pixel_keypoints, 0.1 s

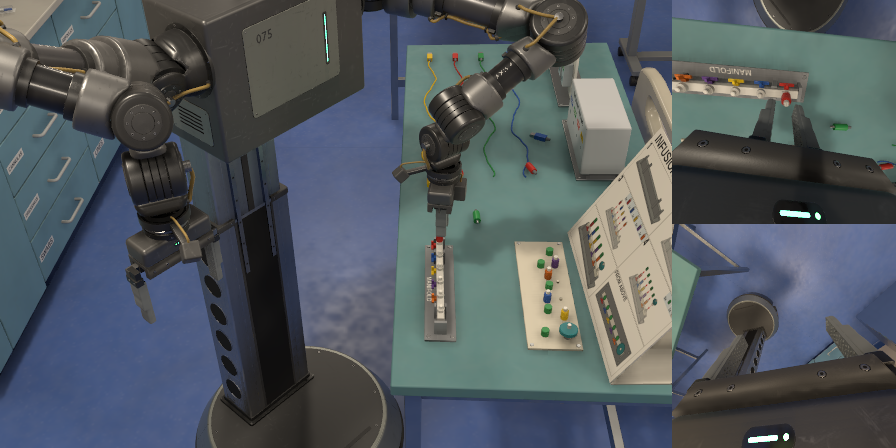R -222 98 1188, 6 78 62, -70 47 -53, 110. L 216 3 1671, 6 78 62, 23 -61 76, 25. Camera 1138, -6 -79 -62

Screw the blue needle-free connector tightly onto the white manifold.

L623429483618492484622512483
